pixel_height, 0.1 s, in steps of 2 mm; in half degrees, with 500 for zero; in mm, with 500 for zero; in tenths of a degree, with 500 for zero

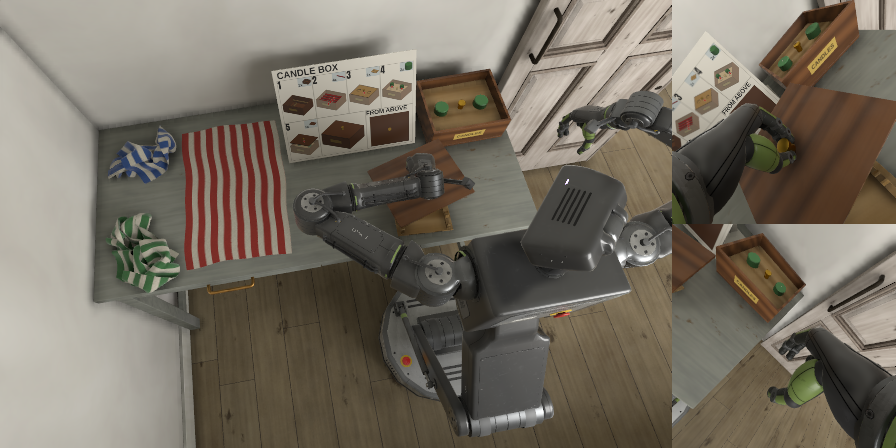R 632 1021 640, 7 98 -19, -36 20 91, 55, tips 15 12 124, 24 82 126, 6 82 125, -10 40 66, -22 39 60. L 234 1133 588, -1 100 5, -7 5 -100, 10, tips 15 -31 125, 25 -56 126, 7 -57 125, -10 -43 56, -22 -41 51. Base. Camera 2052, -2 93 36, 100 2 0

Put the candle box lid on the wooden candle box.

R571140515i500499500m500500500r500500500l500500500 L427175464500507500490t501487497i498508497m499506498r500500500l501501500 B500500500
